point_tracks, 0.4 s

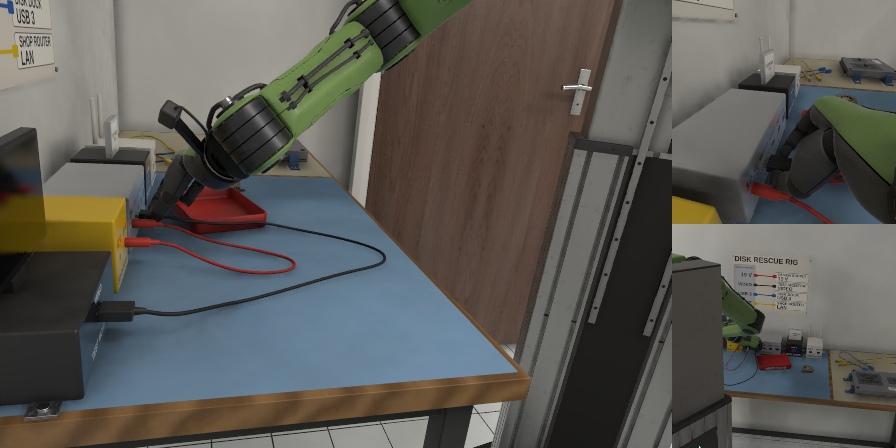R -249 -17 673, -66 71 25, -18 -48 86, 9, tips 15 31 123, 15 66 125, 7 45 62, -10 43 56. Base. Camera 268, 10 -94 -33
0: (204.7, 144.7, 0.642)
1: (151.1, 215.2, 0.660)
2: (154.1, 205.5, 0.685)
3: (0.015, 0.031, 0.123)
4: (0.015, 0.066, 0.125)
5: (0.007, 0.045, 0.062)
6: (-0.010, 0.043, 0.056)
base: (0.000, 0.000, 0.000)

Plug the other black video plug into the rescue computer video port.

0: (208.7, 144.4, 0.643)
1: (154.7, 214.9, 0.661)
2: (157.9, 204.1, 0.688)
3: (0.014, 0.028, 0.123)
4: (0.015, 0.065, 0.125)
5: (0.007, 0.045, 0.063)
6: (-0.010, 0.042, 0.056)
